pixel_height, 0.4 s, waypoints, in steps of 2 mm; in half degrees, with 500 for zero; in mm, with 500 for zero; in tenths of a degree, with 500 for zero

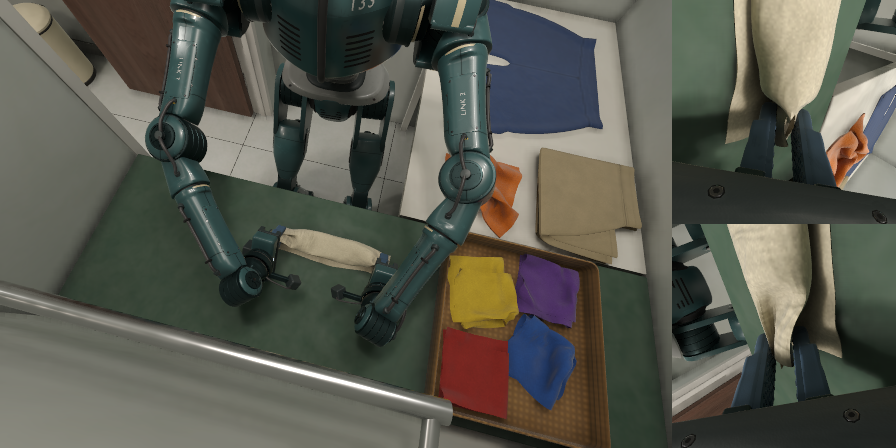R -106 723 246, 22 65 73, -19 76 -63, 15. L 145 724 179, 23 65 73, 19 -76 62, 14. Base. Camera 1530, 4 93 36, 100 -5 0

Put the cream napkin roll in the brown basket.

R276241404492500502500 L380269403493500502503 B500500500
